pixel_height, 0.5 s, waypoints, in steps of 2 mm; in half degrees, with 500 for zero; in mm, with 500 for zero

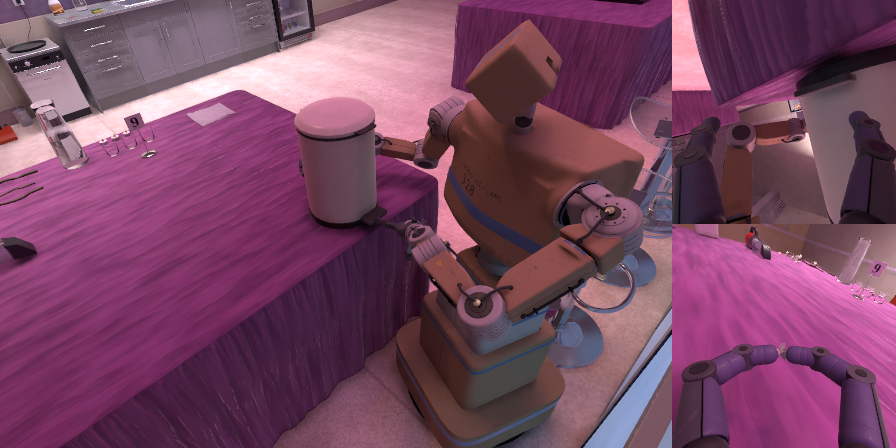R -217 811 1304, -97 21 -11, -16 -24 96, 6, tips 0 -14 129, 0 9 130. L 131 818 963, -15 42 89, -98 -20 -7, 126, tips 0 75 146, 0 -74 147. Camera 1654, -6 64 76, 100 9 0

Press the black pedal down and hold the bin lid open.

R309149450495482503494t500502499i500497498 L393214408500503501500
